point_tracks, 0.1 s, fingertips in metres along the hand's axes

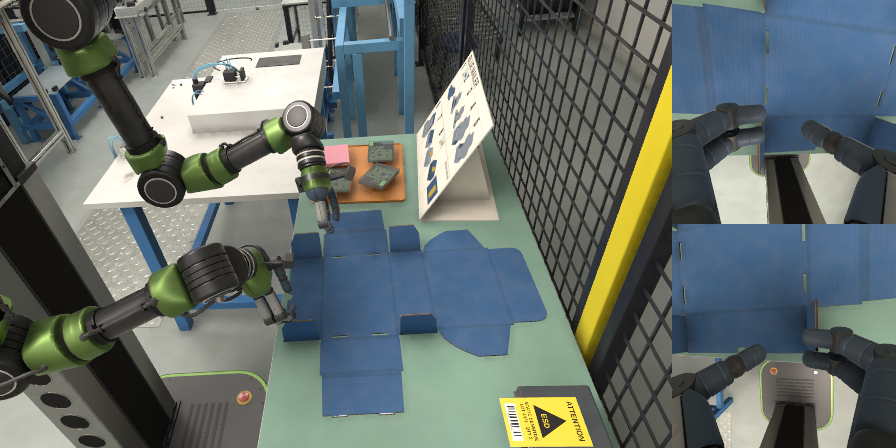R -88 148 922, 49 56 66, 6 74 -67, 31, tips 0 -25 129, 12 24 130, -12 24 131. L -9 7 1059, 27 83 49, -5 52 -85, 31, tips 0 24 129, 12 -24 130, -12 -24 131. Base. Camera 788, -10 -76 -64
0: (251.3, 269.0, 0.842)
1: (289.1, 289.2, 0.939)
2: (289.1, 311.9, 0.904)
3 thumb: (0.000, -0.025, 0.129)
4 index: (0.012, 0.024, 0.130)
5 middle: (-0.012, 0.024, 0.131)
10: (314.9, 178.6, 1.000)
11: (330.3, 232.4, 1.037)
12: (331.6, 220.3, 1.081)
13 thumb: (0.000, 0.024, 0.129)
14 index: (0.012, -0.024, 0.130)
15 middle: (-0.012, -0.024, 0.131)
base: (0.000, 0.000, 0.000)

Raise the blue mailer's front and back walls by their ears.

0: (236.2, 277.5, 0.849)
1: (283.5, 298.7, 0.931)
2: (282.5, 317.4, 0.899)
3 thumb: (0.000, -0.018, 0.126)
4 index: (0.012, 0.019, 0.128)
5 middle: (-0.012, 0.019, 0.129)
10: (348.0, 171.3, 1.000)
11: (359.7, 223.3, 1.049)
12: (359.4, 212.7, 1.084)
13 thumb: (0.000, 0.017, 0.126)
14 index: (0.012, -0.018, 0.128)
15 middle: (-0.012, -0.019, 0.129)
